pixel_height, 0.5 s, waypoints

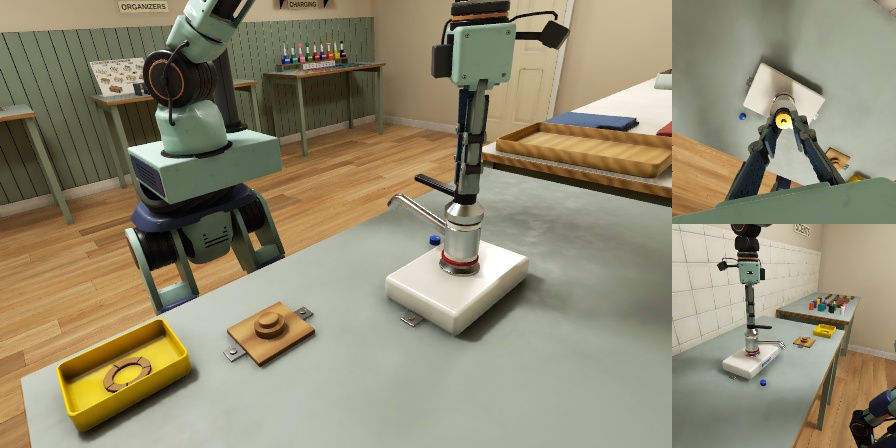R 168 186 510, 1 100 0, -11 0 -99, 24. Base. Camera 374, -3 44 90, 100 6 0

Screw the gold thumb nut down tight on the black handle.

R465174187501557500491
